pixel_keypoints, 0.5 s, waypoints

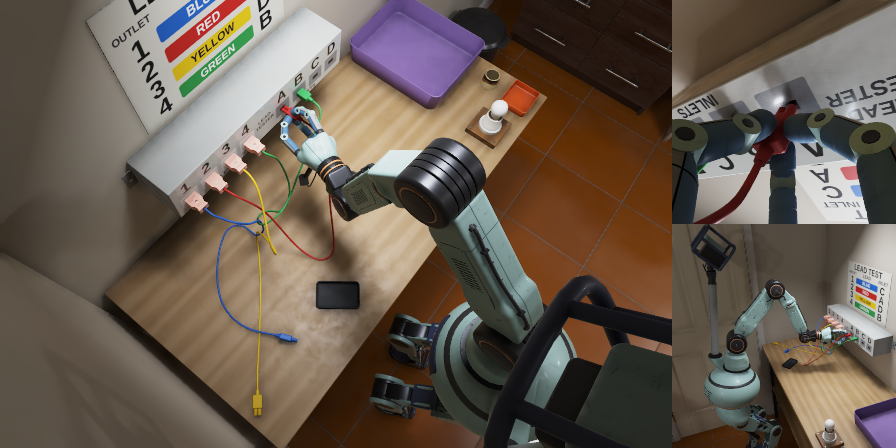R -100 -244 1117, -55 -77 34, -41 -11 -91, 9, tips 0 -15 145, 8 4 143, -12 6 144. Base. Camera 1978, 4 -39 -92

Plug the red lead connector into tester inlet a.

R480392502454338499450335506t500517491i484491488m521489486 B500500500
